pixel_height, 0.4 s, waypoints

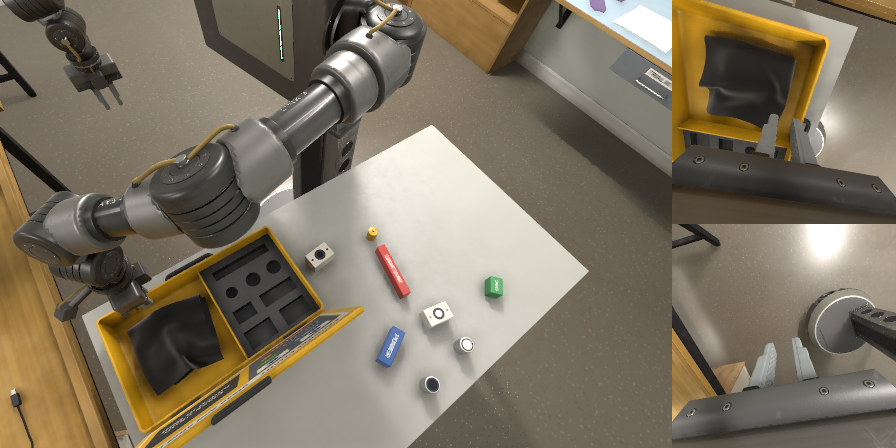R -570 726 750, 0 100 0, 80 0 59, 24. L -345 732 198, 0 100 0, -59 0 81, 18. Camera 875, 8 88 47, 100 -9 0

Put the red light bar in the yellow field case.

R111101149500500500500 L206255152
